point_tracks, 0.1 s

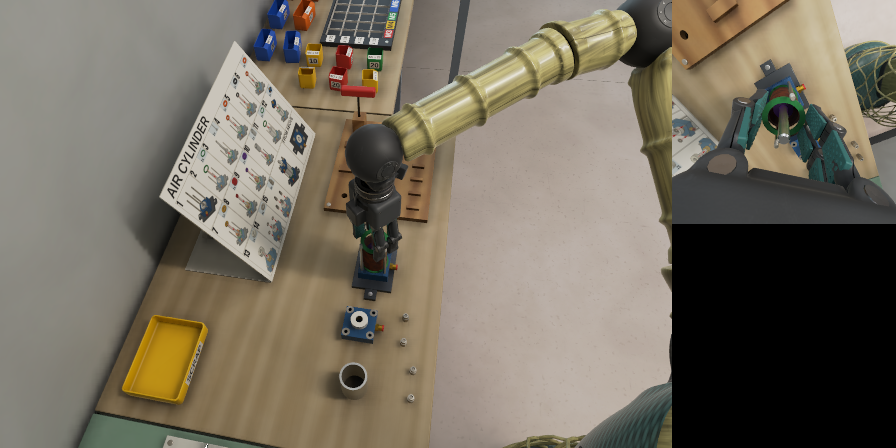R 73 25 947, 7 57 82, 56 66 -50, 51. Base. Camera 921, -7 -56 -83
0: (373.7, 197.3, 0.849)
1: (363.1, 223.7, 0.965)
2: (385.9, 249.5, 0.929)
base: (0.000, 0.000, 0.000)

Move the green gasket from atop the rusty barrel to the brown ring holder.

0: (373.2, 189.9, 0.831)
1: (363.4, 218.6, 0.946)
2: (384.7, 242.5, 0.913)
